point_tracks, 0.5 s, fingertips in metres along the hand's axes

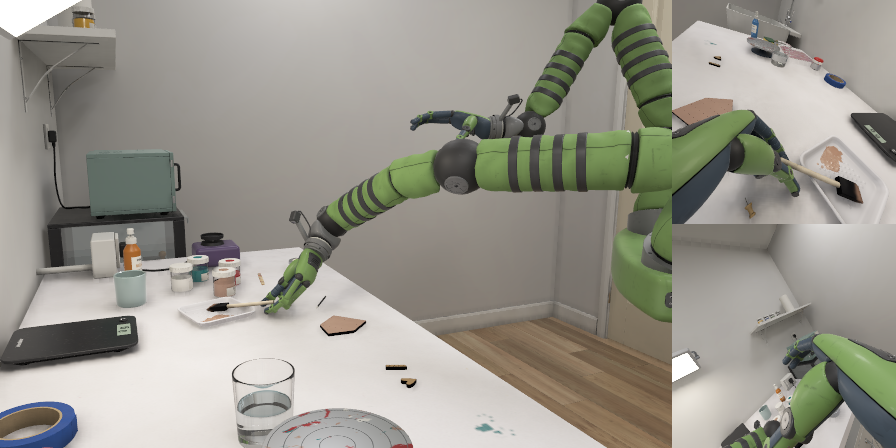R 241 -219 1353, -80 39 -46, -60 -47 64, 118, tips 15 -28 141, 23 110 144, 6 110 144. L -148 175 1209, -71 70 3, -27 -31 91, 10, tips 16 -22 147, 16 -62 143, 6 -33 81. Camera 400, -1 -98 -17
0: (468.0, 118.1, 1.408)
1: (455.2, 144.0, 1.308)
2: (414.4, 123.1, 1.397)
3 thumb: (0.015, -0.028, 0.141)
4 index: (0.023, 0.110, 0.144)
5 middle: (0.006, 0.110, 0.144)
10: (306.2, 265.0, 1.206)
11: (265.9, 300.5, 1.223)
12: (268.1, 306.7, 1.196)
13 thumb: (0.016, -0.022, 0.147)
14 index: (0.016, -0.062, 0.143)
15 middle: (0.006, -0.033, 0.081)

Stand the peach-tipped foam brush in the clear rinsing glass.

0: (468.0, 118.1, 1.408)
1: (455.1, 144.1, 1.308)
2: (414.4, 123.1, 1.397)
10: (303.3, 262.4, 1.199)
11: (265.5, 300.0, 1.220)
12: (266.4, 305.3, 1.191)
13 thumb: (0.015, -0.020, 0.146)
14 index: (0.015, -0.062, 0.144)
15 middle: (0.006, -0.034, 0.082)
